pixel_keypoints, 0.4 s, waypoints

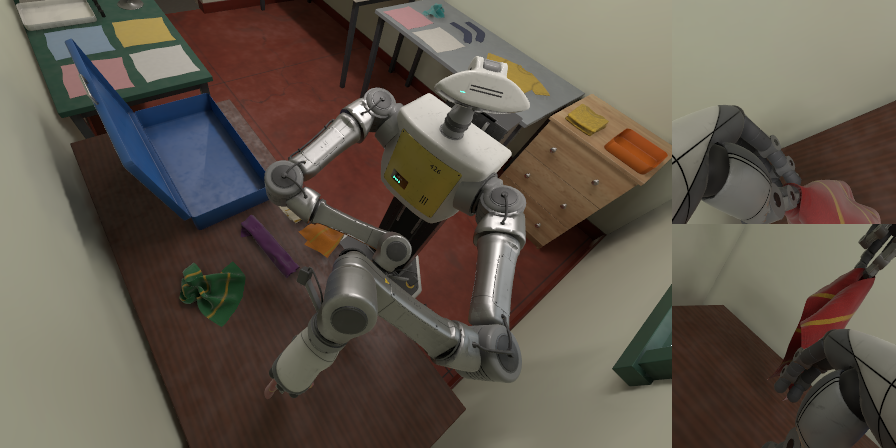R 32 256 810, -32 68 66, -56 42 -71, 49, tips 13 19 134, 26 84 135, 7 83 135, -11 43 71. L -78 267 574, -7 46 88, 65 -65 40, 0, tips 18 -47 132, 25 -60 135, 6 -58 134, -11 -47 60. Base. Camera 1776, 14 -53 -84

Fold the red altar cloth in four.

R529605499518627502502651496t501500500i500500500m500500500r500500499 L449709491460701497453714500t500495498i500503499m500501499r500500500 B501500500
